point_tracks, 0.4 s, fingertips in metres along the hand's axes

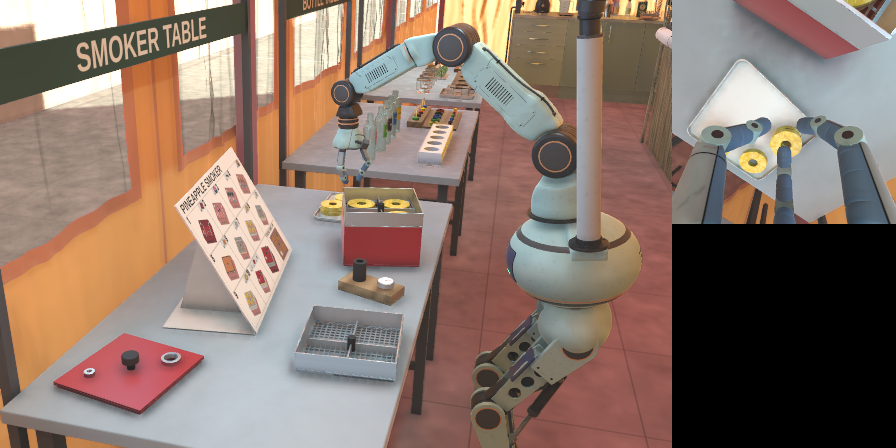R 42 -139 2096, 3 94 33, -100 3 1, 35, tips 0 -25 146, 22 13 146, -22 13 147. Base. Camera 785, 2 -93 -37
0: (347.9, 136.2, 2.057)
1: (358.3, 175.8, 2.095)
2: (339.8, 176.4, 2.096)
3 thumb: (0.000, -0.025, 0.146)
4 index: (0.022, 0.013, 0.146)
5 middle: (-0.022, 0.013, 0.147)
base: (0.000, 0.000, 0.000)

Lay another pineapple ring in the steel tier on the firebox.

0: (342.6, 148.7, 2.142)
1: (350.5, 186.9, 2.183)
2: (333.0, 185.9, 2.190)
